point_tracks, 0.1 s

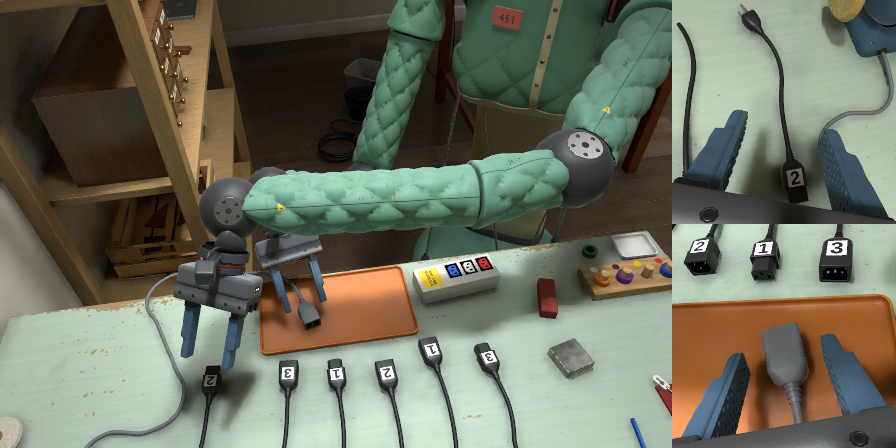R -56 136 949, 31 94 -14, -94 27 -21, 54. L -181 183 757, -18 98 8, -94 -19 27, 54. Camera 799, -6 -71 -70
0: (283.5, 235.7, 0.966)
1: (323.2, 293.4, 0.957)
2: (283.4, 306.1, 0.941)
10: (220.7, 270.2, 0.747)
11: (184.3, 346.2, 0.767)
12: (230.3, 359.7, 0.747)

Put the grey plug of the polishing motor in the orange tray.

0: (280.2, 221.2, 0.942)
1: (320.7, 280.3, 0.933)
2: (279.8, 293.1, 0.918)
